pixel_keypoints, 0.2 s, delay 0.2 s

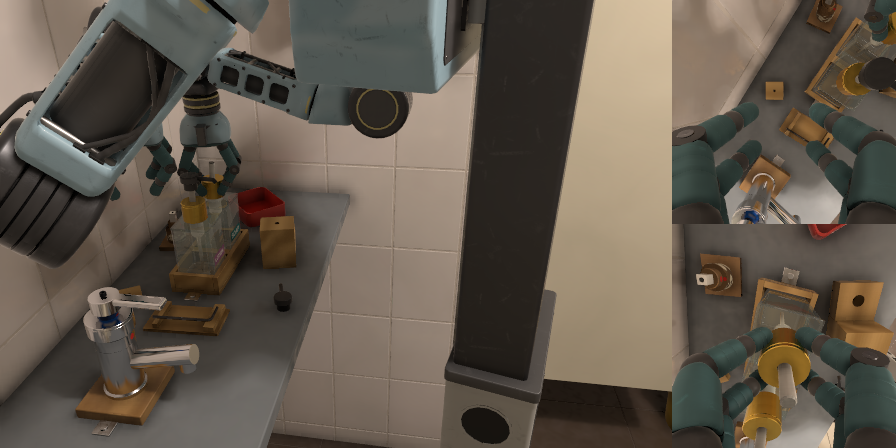R -217 -69 1013, 3 88 47, 100 -6 6, 17, tips 19 -17 129, 19 17 130, -19 16 130, -19 -16 130. L -294 -62 830, -19 71 68, 92 -12 38, 39, tips 19 28 131, 19 -28 131, -19 -28 131, -19 28 131. Base. Camera 1376, -2 -88 -47

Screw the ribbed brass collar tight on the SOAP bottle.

R368342500365441499389439499t500497500i500502500m500503500r500497500 L293331500321432501274438499t500500500i500500500m500500500r500500500 B500500500
